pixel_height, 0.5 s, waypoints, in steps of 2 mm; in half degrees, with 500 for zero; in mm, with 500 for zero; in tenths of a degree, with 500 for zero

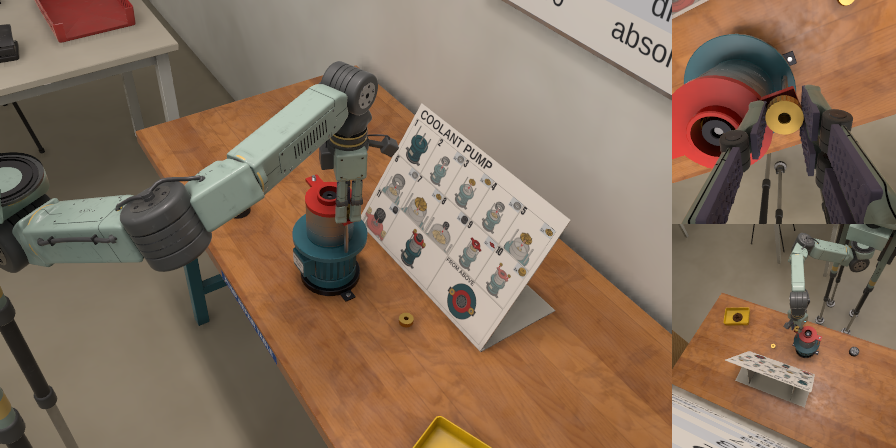R 20 825 935, -1 100 0, 15 0 -99, 26. Base. Camera 1809, 0 68 73, 100 0 0

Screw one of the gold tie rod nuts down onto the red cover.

R346205492499636500496 B500500500
